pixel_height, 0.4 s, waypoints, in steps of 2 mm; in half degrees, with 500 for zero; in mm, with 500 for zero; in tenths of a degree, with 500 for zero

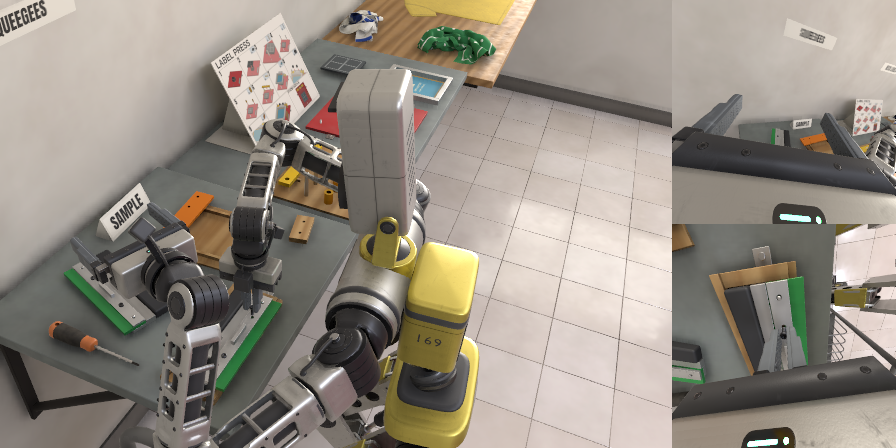R -118 940 884, 0 100 0, 95 0 -31, 10. L -284 603 706, -68 7 73, 73 -2 69, 110. Base. Camera 1861, 3 63 77, 100 -5 0

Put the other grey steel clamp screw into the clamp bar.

R251307454500500500491 B500500500
